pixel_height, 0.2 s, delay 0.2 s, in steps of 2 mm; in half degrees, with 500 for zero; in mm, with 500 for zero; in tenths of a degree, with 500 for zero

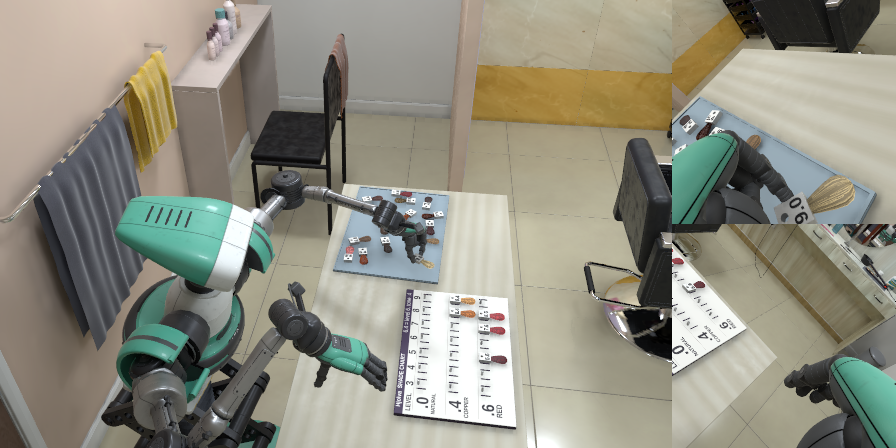R 5 1019 838, 1 100 0, 99 -1 10, 96, tips 15 -12 123, 21 106 124, 4 106 125, -13 107 122, -28 104 102. L 216 1279 1510, 13 99 -11, -66 0 -75, 12, tips 15 -27 124, 16 -63 126, 6 -45 62, -10 -42 56, -22 -41 51. Base. Camera 2191, -1 61 79, 100 2 0

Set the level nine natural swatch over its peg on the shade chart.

Rt500500500 L422270454500465500488t501487496i502513496m500500500r500499499l500500500 B500500500
